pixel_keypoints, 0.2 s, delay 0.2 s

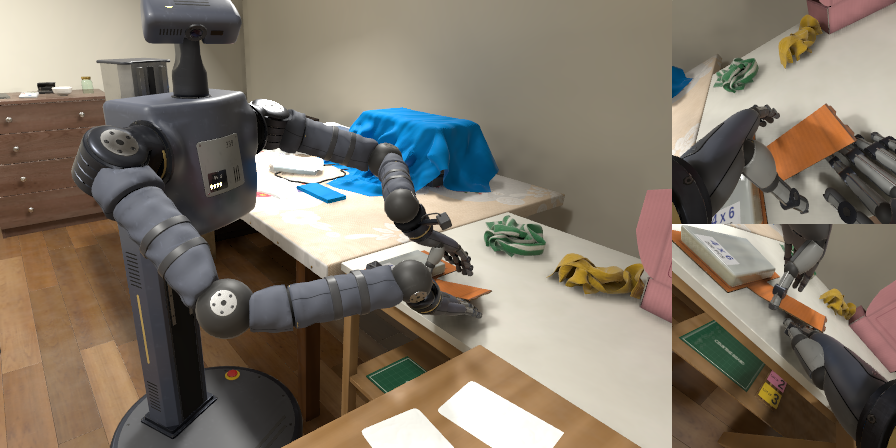R 203 230 970, 6 89 45, 71 -36 61, 29, tips 55 103 75, 26 141 100, 4 154 102, -17 145 97, -40 123 85. L 254 132 1077, 11 97 20, -82 20 -53, 96, tips 14 25 116, 21 -118 116, 4 -119 117, -13 -119 114, -28 -113 96. Base. Camera 1310, 2 -93 -38

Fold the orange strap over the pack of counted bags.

R599593500t500500500i501502497m500500500r500500500l500500501 L604493500589578501625560499t500501499i500500500m500499500r500499500l499496497 B500500500
